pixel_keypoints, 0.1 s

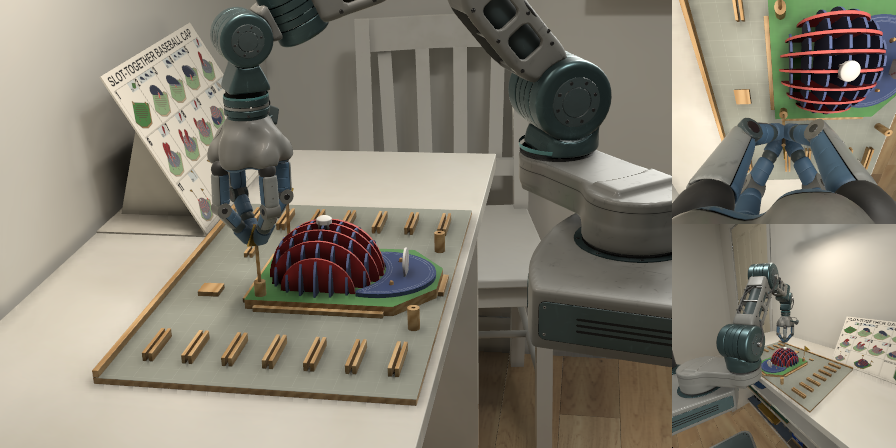R -108 9 1507, 5 94 34, 52 26 -81, 1, tips 0 -9 157, 8 0 157, 0 11 157, -12 0 157. Base. Camera 1426, -5 -93 -36

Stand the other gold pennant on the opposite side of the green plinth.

R414384503417510500423515503t500502499i497499498m499494496r506499496
